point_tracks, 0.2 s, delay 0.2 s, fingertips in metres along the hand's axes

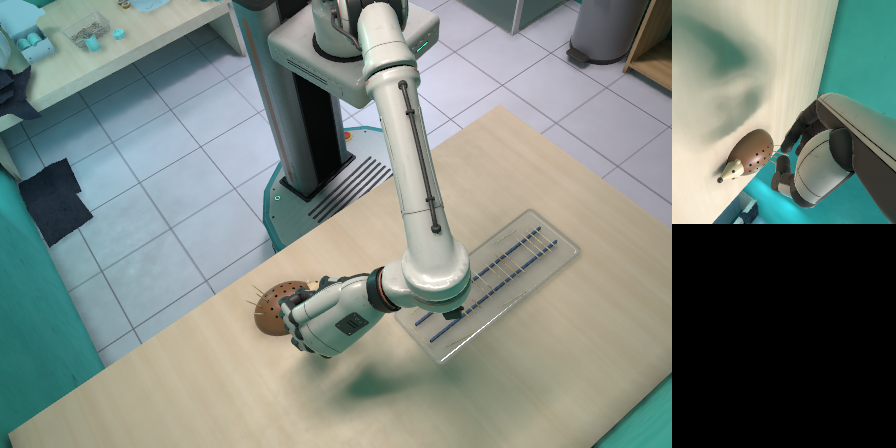R -48 134 944, -45 -19 87, -60 79 -13, 0, tips 24 53 155, 26 81 157, 9 62 106, -14 58 94, -30 56 84. Base. Camera 954, -11 -54 -83
0: (339.2, 326.1, 0.839)
1: (310.6, 296.4, 0.945)
2: (303.6, 305.9, 0.943)
3 thumb: (0.024, 0.053, 0.155)
4 index: (0.026, 0.081, 0.157)
5 middle: (0.009, 0.062, 0.106)
6 ring: (-0.014, 0.058, 0.094)
7 little: (-0.030, 0.056, 0.084)
base: (0.000, 0.000, 0.000)

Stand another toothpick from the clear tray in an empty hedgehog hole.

0: (369.4, 307.6, 0.834)
1: (352.0, 293.6, 0.952)
2: (344.6, 303.0, 0.949)
5 middle: (0.008, 0.062, 0.105)
7 little: (-0.030, 0.055, 0.084)
